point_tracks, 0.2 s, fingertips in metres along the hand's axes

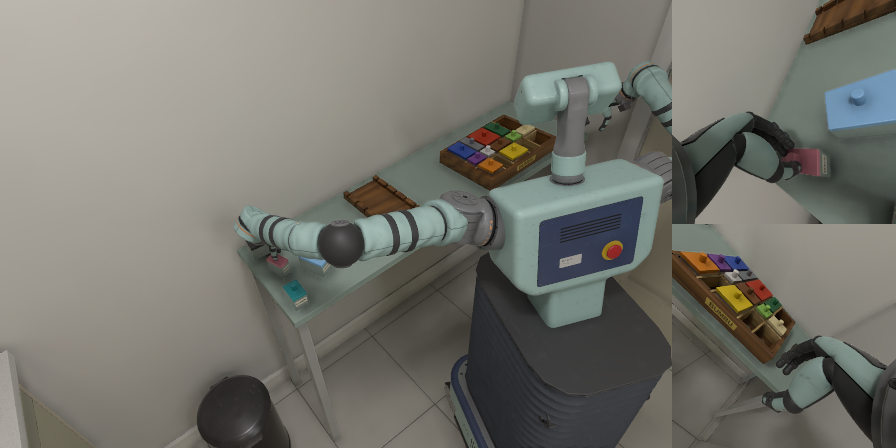R 791 -305 1406, 13 72 68, -57 -51 65, 36, tips 13 15 104, 20 64 106, 5 63 106. L -168 82 1279, 14 80 59, 7 59 -81, 16, tips 13 -25 104, 20 -54 105, 5 -54 105. Base. Camera 978, -13 -72 -68
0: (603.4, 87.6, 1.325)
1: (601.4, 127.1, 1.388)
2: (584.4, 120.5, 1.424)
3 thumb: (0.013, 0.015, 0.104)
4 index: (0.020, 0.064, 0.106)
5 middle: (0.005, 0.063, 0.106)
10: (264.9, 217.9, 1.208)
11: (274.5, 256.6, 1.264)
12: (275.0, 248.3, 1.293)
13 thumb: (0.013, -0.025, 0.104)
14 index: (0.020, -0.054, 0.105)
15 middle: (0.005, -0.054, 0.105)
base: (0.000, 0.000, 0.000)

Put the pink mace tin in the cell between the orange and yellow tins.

0: (603.4, 87.6, 1.325)
1: (601.4, 127.1, 1.388)
2: (584.5, 120.5, 1.424)
3 thumb: (0.013, 0.016, 0.104)
4 index: (0.020, 0.064, 0.105)
5 middle: (0.005, 0.064, 0.106)
10: (265.7, 219.2, 1.212)
11: (275.2, 257.2, 1.269)
12: (275.7, 249.9, 1.295)
13 thumb: (0.013, -0.030, 0.103)
14 index: (0.020, -0.053, 0.105)
15 middle: (0.005, -0.051, 0.104)
